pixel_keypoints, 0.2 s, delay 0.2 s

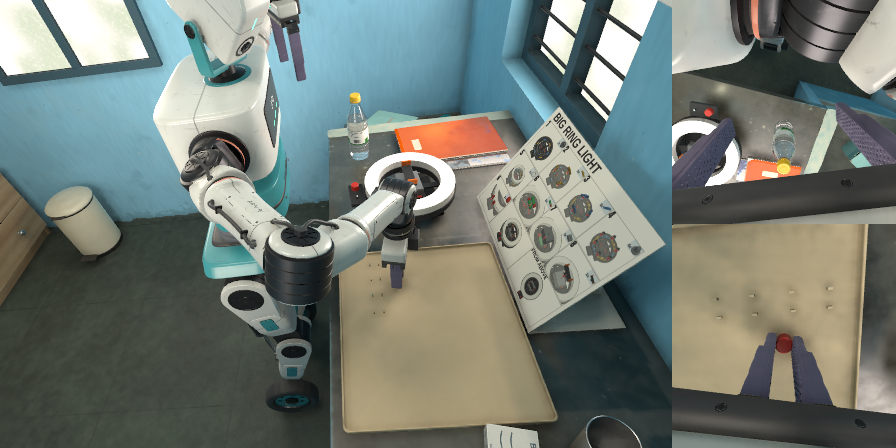R 143 126 927, 12 69 71, 22 -72 66, 20. L -117 -420 1055, 12 69 71, -40 -62 67, 128. Base. Camera 789, -11 -69 -71

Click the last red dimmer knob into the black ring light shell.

R559520495558577502559566488 B500500500
